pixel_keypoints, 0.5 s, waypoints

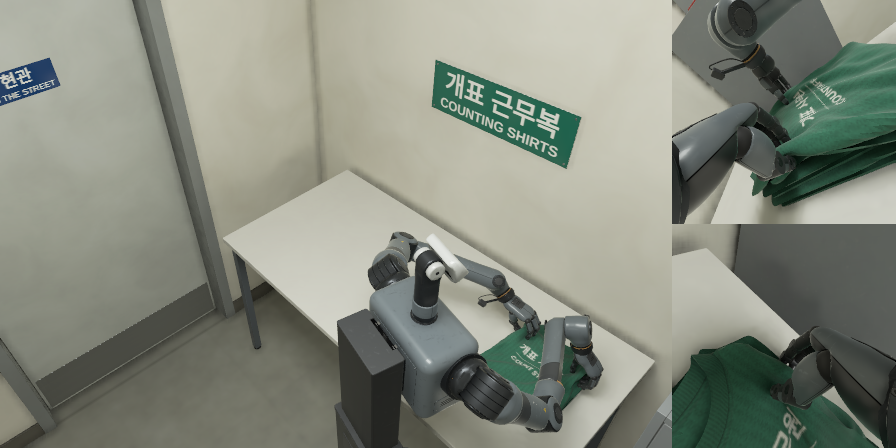R 803 497 1834, -16 63 76, 70 62 -36, 24, tips 17 25 124, 25 67 124, 6 66 124, -14 66 121. L 663 385 1961, 27 85 46, -68 -17 71, 16, tips 17 -31 124, 25 -64 124, 6 -65 124, -14 -63 121. Base. Camera 1668, -4 -75 -65

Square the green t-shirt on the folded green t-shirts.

R759698500735716500750734496t500492500i501508500m500508500r500509500 L683621498677655504690663500t500508499i500493500m500495500r500492500 B500500500
